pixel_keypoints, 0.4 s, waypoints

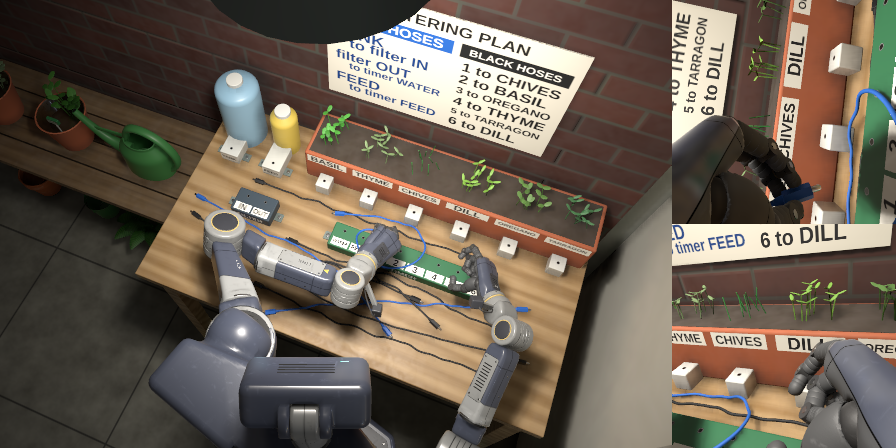R 286 104 1491, -60 -10 79, 38 -91 17, 26, tips 16 19 106, 16 75 108, 7 43 74, -10 40 66, -21 39 59. L 108 34 1521, -11 -30 95, -87 49 6, 6, tips 15 -36 124, 23 -58 125, 6 -57 125, -10 -42 56, -22 -42 51. Base. Camera 2372, -2 -42 -91

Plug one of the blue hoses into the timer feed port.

R668584512623577509630547504t500500500i500500499m500500500r500500500l500500500 L548546532527509518533505520t502481493i499509497m500509496r500500500l500500500 B500500500
